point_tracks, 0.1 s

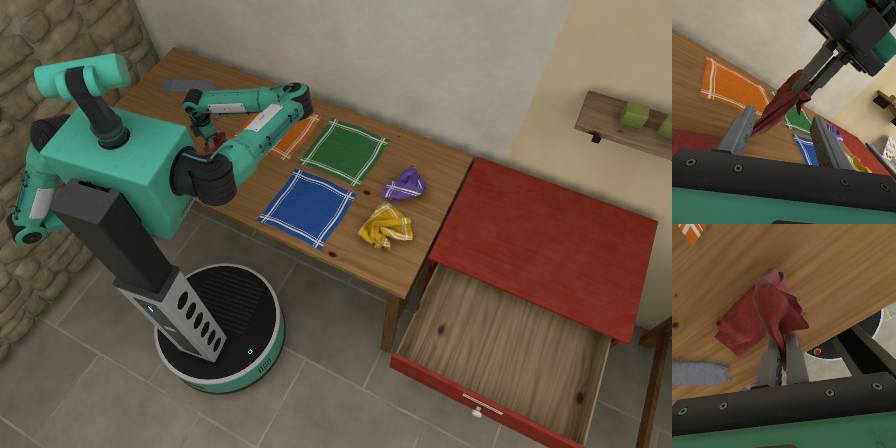R -468 -299 1827, 3 53 85, 60 67 -44, 6. L -549 -248 1832, 79 -55 27, 51 33 -80, 60. Base. Camera 2385, -4 -52 -85
0: (200.9, 120.1, 1.725)
1: (207.5, 140.8, 1.833)
2: (211.0, 145.0, 1.821)
10: (159.5, 173.3, 1.799)
11: (191.0, 159.1, 1.800)
12: (185.2, 154.3, 1.864)
base: (0.000, 0.000, 0.000)

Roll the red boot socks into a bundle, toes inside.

0: (198.5, 118.1, 1.725)
1: (205.5, 138.8, 1.833)
2: (209.0, 143.0, 1.821)
10: (159.4, 173.3, 1.799)
11: (190.9, 159.1, 1.800)
12: (185.1, 154.2, 1.864)
